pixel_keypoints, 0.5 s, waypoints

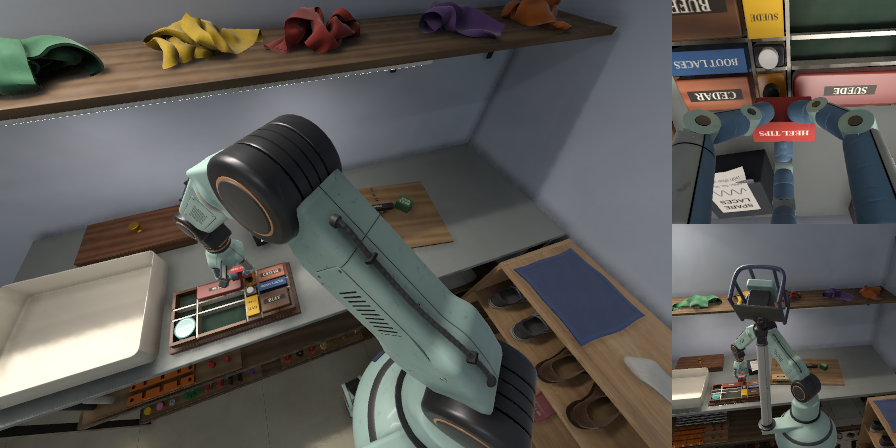R -287 139 710, 0 60 80, -97 -20 15, 24, tips 0 -18 145, 14 4 144, -23 13 147. Base. Head -19 53. Camera 765, 0 -61 -80

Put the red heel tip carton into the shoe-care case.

R327580419356610431347606428t500504498i492499496m514491494 B500500500
